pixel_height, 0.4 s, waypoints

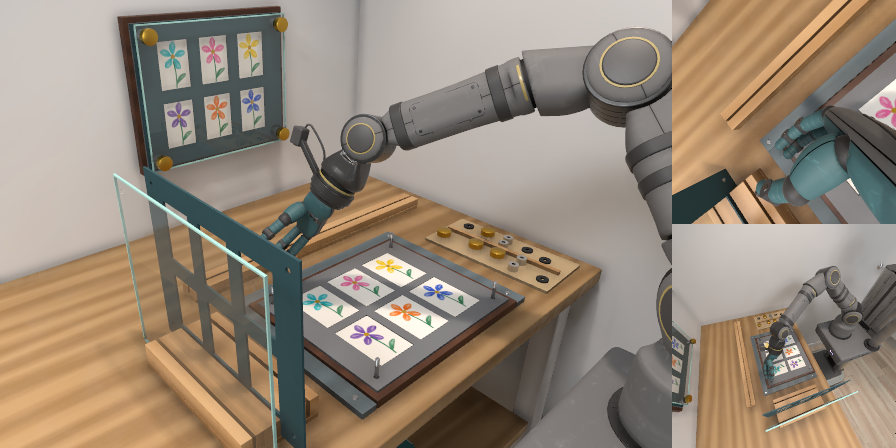R -92 398 700, -78 42 -46, 11 82 56, 36, tips 13 15 105, 18 63 105, 3 63 105. Base. Camera 511, 1 45 89, 100 -2 0

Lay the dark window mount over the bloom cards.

R248286133435488507501t500500500i500500500m500500500 B500500500
